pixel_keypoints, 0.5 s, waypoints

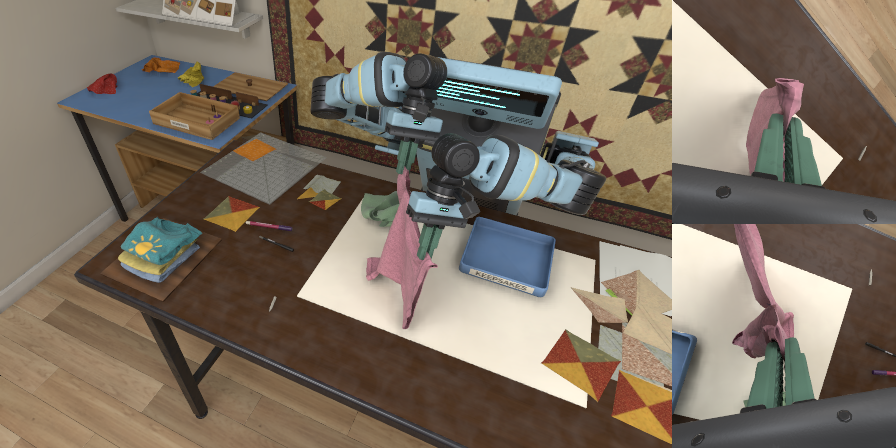R 153 -125 989, -17 93 34, -97 -10 -20, 5. L 183 60 898, -19 91 37, -97 -12 -21, 4. Base. Camera 900, -1 -74 -68

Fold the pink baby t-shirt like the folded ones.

R572334468562419457551415445 L620450480594535457605537470
